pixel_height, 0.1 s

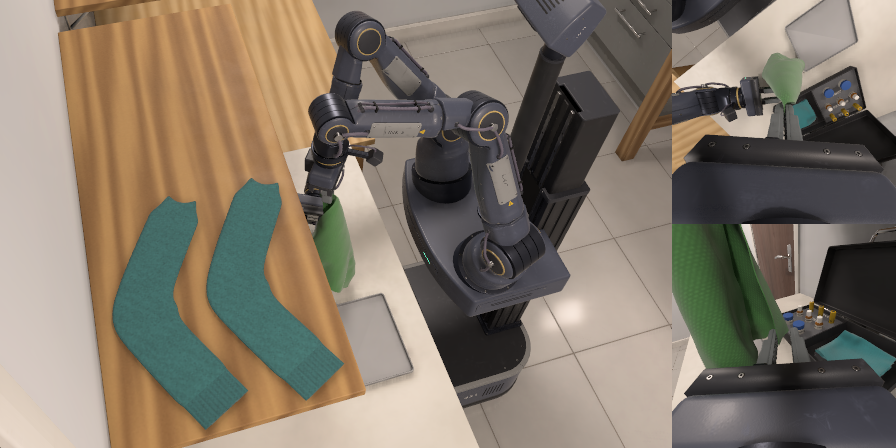R -24 1320 858, -17 15 -97, -99 0 17, 18. L 19 1117 850, 0 100 0, -30 0 -95, 2. Base. Camera 1466, 3 82 57, 100 -3 0

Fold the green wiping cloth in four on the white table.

R306245146500500500500 L327194350500500500498
